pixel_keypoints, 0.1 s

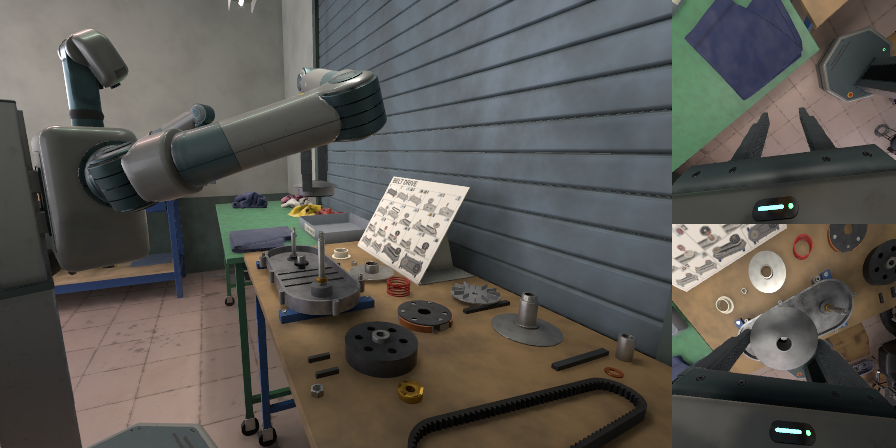R -55 -107 928, 1 98 21, -27 20 -94, 120. L -508 -167 1362, 0 98 21, -17 21 -96, 56. Base. Camera 1188, -1 -98 -21

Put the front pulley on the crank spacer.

R464365555473428546456433563 L370390500367437500377435500 B500500500
